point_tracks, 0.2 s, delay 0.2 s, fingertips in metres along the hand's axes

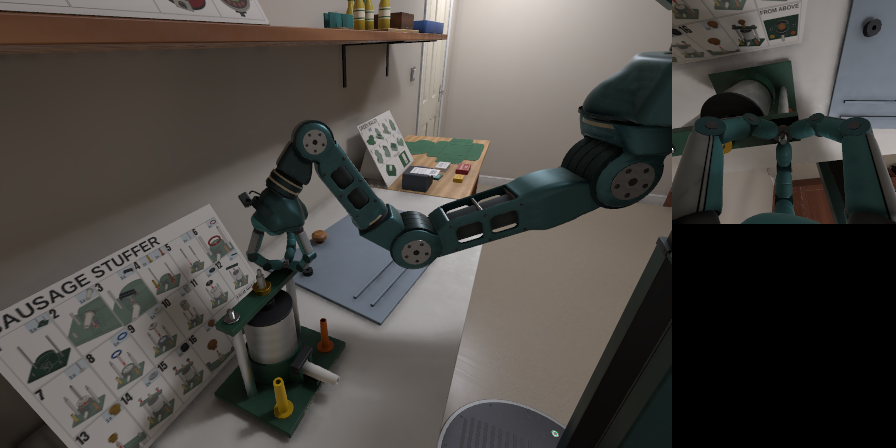R -93 81 625, 5 88 48, 91 -23 33, 18, tips 0 -17 136, 14 8 136, -15 9 136. Base. Camera 1414, -5 -88 -47
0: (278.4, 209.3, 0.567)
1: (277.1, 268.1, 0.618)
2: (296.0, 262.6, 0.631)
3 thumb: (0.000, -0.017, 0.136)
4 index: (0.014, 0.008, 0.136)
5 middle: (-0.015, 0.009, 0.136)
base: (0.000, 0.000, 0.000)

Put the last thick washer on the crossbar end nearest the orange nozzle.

0: (278.1, 209.2, 0.568)
1: (277.7, 267.7, 0.620)
2: (294.9, 262.7, 0.631)
3 thumb: (0.000, -0.017, 0.135)
4 index: (0.014, 0.008, 0.135)
5 middle: (-0.014, 0.008, 0.135)
